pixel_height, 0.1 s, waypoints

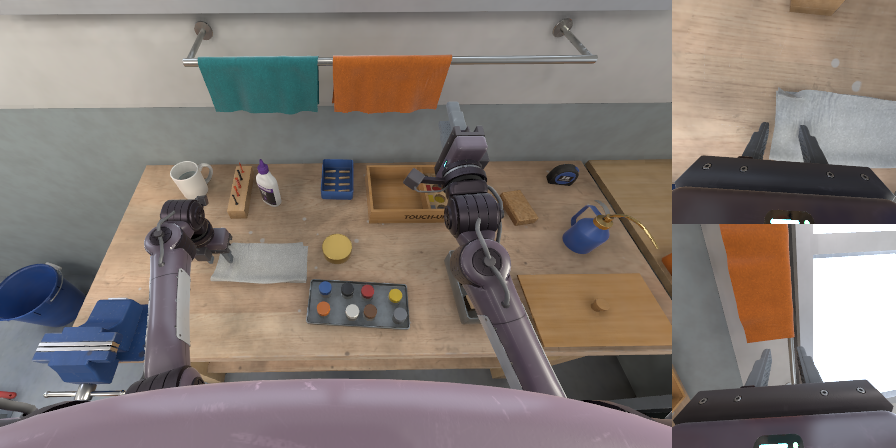R 212 362 482, -1 -13 99, 0 -99 -13, 35. L -311 724 373, 5 100 3, 100 -5 1, 42. Base. Head 0 56. Camera 749, 0 83 56, 100 0 0

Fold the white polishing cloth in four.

R450114392504499500500 L220260013500500500500 B500500500 E499500
